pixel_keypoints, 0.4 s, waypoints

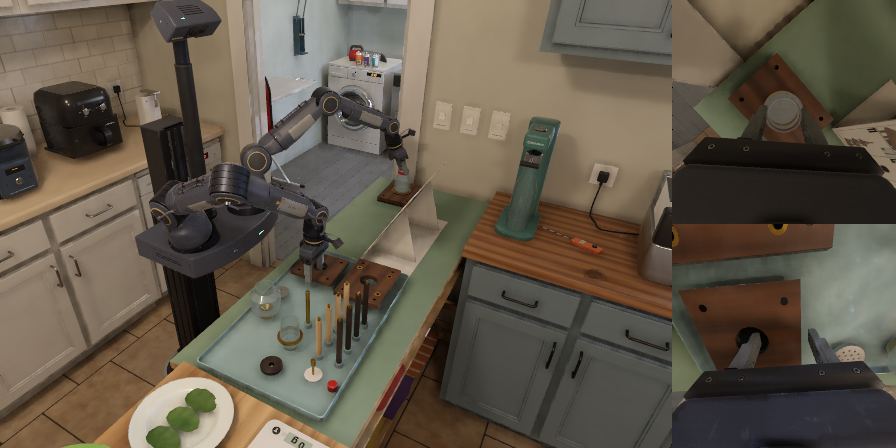R -71 158 1508, -2 86 51, -45 45 -77, 68. L 294 -237 2017, 34 75 57, 27 50 -82, 47. Base. Camera 1817, 2 -86 -51

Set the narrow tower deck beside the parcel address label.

R477526501484562501471583501 L558386502568424505563416500 B500500500
